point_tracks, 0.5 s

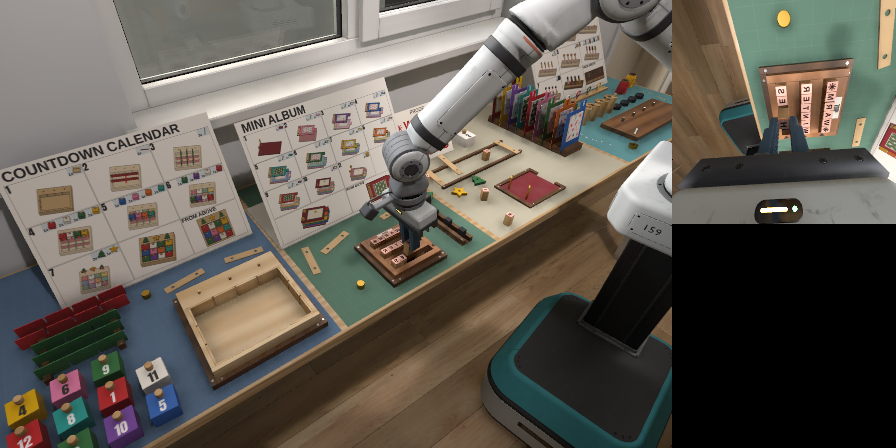R 158 36 873, 17 68 71, -55 -53 64, 15. Base. Camera 1416, -3 -76 -65
0: (407.2, 199.0, 0.788)
1: (415.4, 244.8, 0.862)
2: (404.3, 235.6, 0.884)
base: (0.000, 0.000, 0.000)

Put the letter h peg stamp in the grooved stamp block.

0: (406.7, 205.0, 0.798)
1: (413.5, 248.7, 0.875)
2: (405.1, 241.6, 0.892)
